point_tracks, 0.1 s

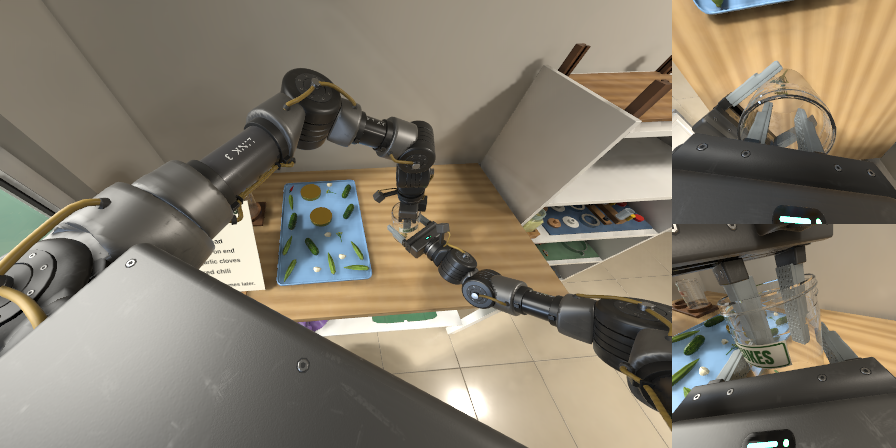R 215 -10 728, -52 -59 61, 82 -55 17, 83. L 225 -8 705, 20 56 81, 27 -82 50, 32. Base. Head 26 53. Camera 720, 0 -59 -80
0: (430.1, 244.0, 0.654)
1: (388.8, 228.8, 0.719)
2: (413.3, 211.4, 0.737)
10: (409.1, 195.6, 0.608)
11: (407.4, 213.8, 0.718)
12: (405.6, 227.4, 0.692)
base: (0.000, 0.000, 0.000)
head: (0.449, 0.934)

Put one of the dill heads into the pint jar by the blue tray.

0: (430.1, 244.0, 0.654)
1: (390.4, 227.6, 0.720)
2: (411.7, 212.5, 0.735)
10: (408.9, 195.6, 0.608)
11: (407.4, 213.1, 0.719)
12: (405.4, 228.2, 0.690)
